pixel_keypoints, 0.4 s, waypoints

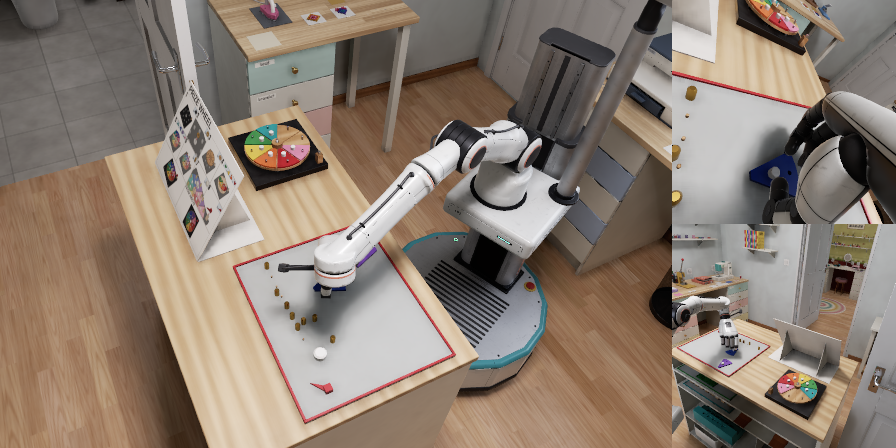R -22 143 1511, -4 63 77, 9 -77 63, 19, tips 24 38 154, 24 96 156, 9 62 105, -14 57 94, -30 56 84. Base. Camera 1267, 5 -66 -75

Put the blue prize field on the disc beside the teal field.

R492541504490590506491574503t500505500i500495500m500500499r500500500l500500500 B500500500
